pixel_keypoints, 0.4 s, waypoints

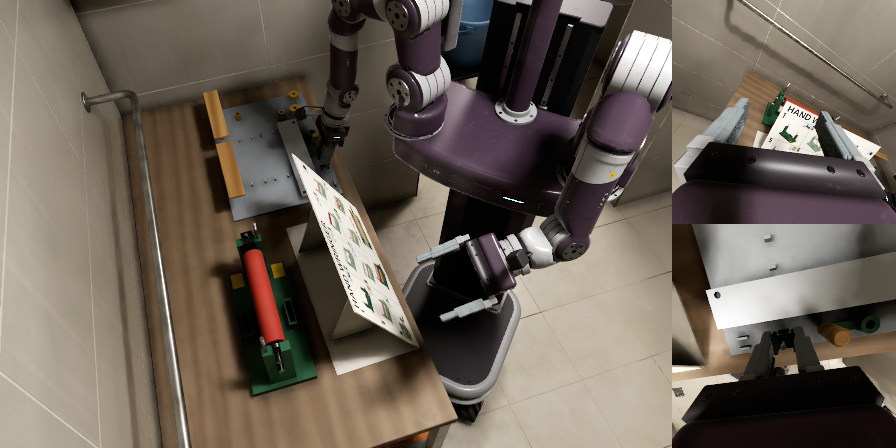R -36 -188 1538, -24 65 72, -30 -76 58, 30. L 168 106 949, -91 38 15, -33 -90 27, 94. Base. Camera 1170, -3 -60 -80

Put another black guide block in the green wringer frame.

R482287409476355416466340409 L665553500585546500611640500 B500500500
